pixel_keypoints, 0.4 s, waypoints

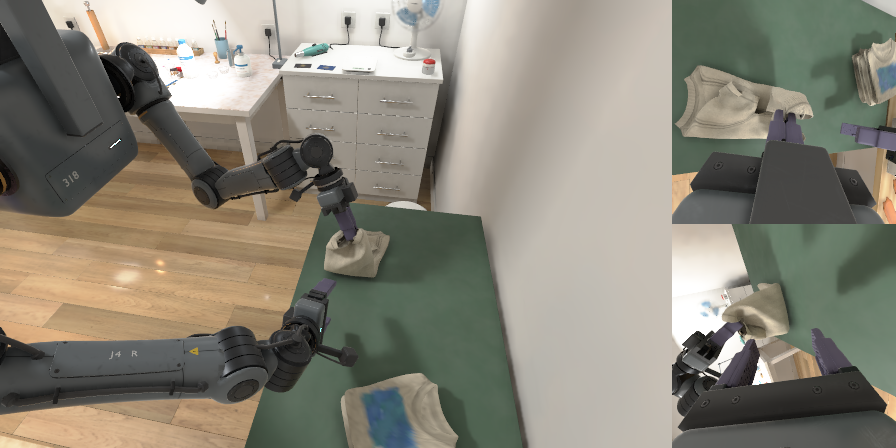R -22 163 719, 28 -21 94, -14 96 25, 74. L 37 21 816, 38 87 31, -30 44 -85, 5. Base. Camera 715, -1 -73 -69

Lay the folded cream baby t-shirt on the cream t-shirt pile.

R472648528496573520489636525 L498436521515508515517503508
